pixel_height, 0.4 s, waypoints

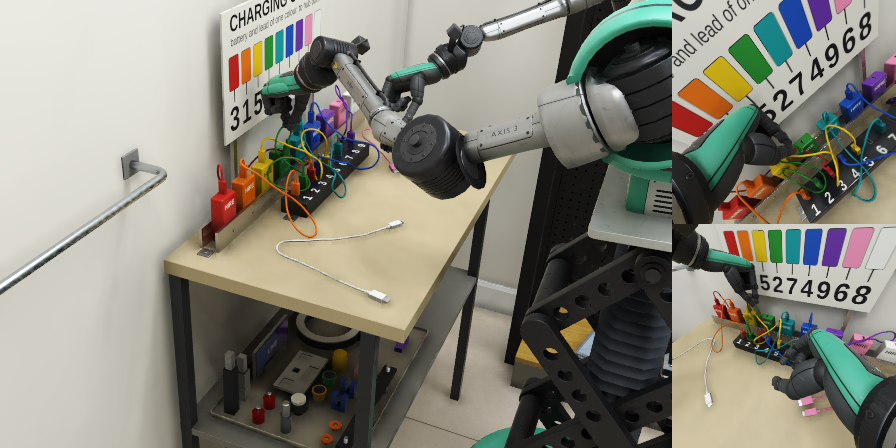R 139 609 1483, -23 79 -57, -95 -5 32, 11, tips 15 29 125, 15 65 125, 7 44 74, -10 41 66, -21 39 60. L -69 589 1403, -5 98 18, 77 15 -62, 0, tips 16 -40 125, 18 -54 126, 6 -45 63, -10 -43 56, -22 -42 51. Base. Camera 744, 2 50 87, 100 -4 0

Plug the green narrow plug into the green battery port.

R393119136t500500500i500500501m500500499r500500500l500500500 L289106189502501501500t501485494i501516494m500500500r500500500l500500500 B500500500
